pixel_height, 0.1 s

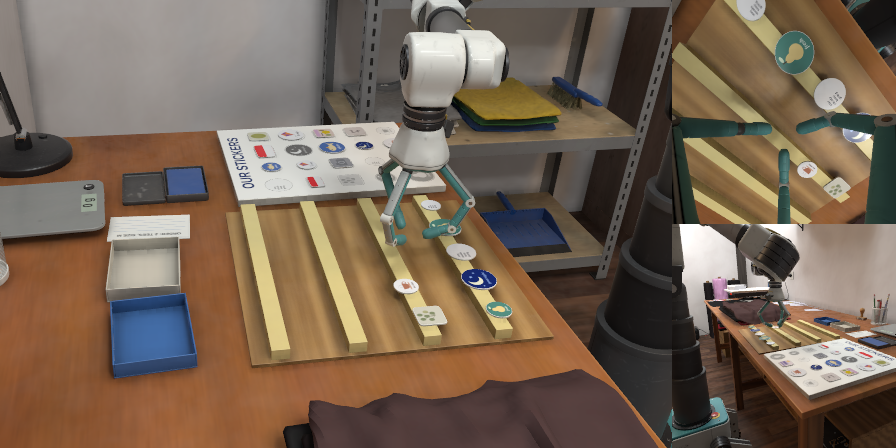R 143 605 986, 0 100 0, 46 0 -89, 36, tips 0 -24 168, 21 12 168, -21 12 167. Base. Camera 636, 3 50 87, 100 -6 0

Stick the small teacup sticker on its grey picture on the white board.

R407248032t500500500i500500500m500500500 B500500500
